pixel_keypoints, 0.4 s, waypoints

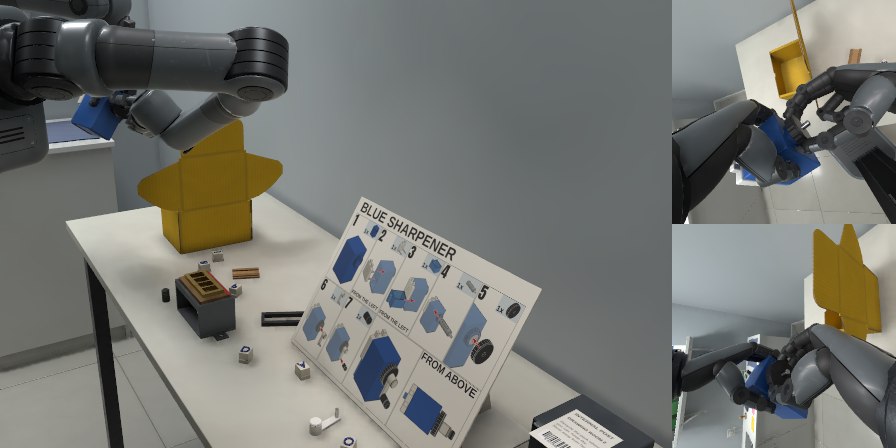R -456 -253 1387, -84 -28 46, 37 30 88, 38, tips 18 19 123, 26 73 124, 6 73 124, -14 43 56. L -501 -253 1405, -42 90 -14, -39 -32 -86, 51, tips 17 -15 124, 27 -82 125, 6 -82 125, -16 -83 121. Base. Camera 661, 3 -93 -37

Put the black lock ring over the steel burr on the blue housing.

R329342498283318503296332494t502518496i499492499m500492498r500500500 L296254500261316504280334495t507445475i498534491m500520495r496508499
